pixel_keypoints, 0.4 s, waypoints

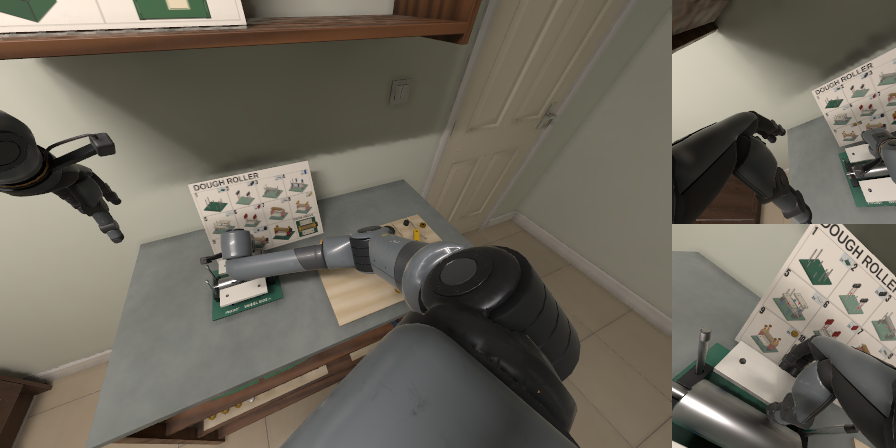R -312 122 784, -3 71 70, -32 -67 67, 50, tips 17 15 124, 27 81 125, 6 81 124, -14 43 57. L -409 -13 409, 0 70 71, 66 53 -53, 96, tips 17 13 122, 29 -106 123, 6 -107 125, -18 -107 121. Base. Head -41 45. Camera 713, 0 -70 -71

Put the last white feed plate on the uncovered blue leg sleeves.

R400517502410561507409542497t500500500i500501500m500500500r500500500 L216398499 B500500500 E501500
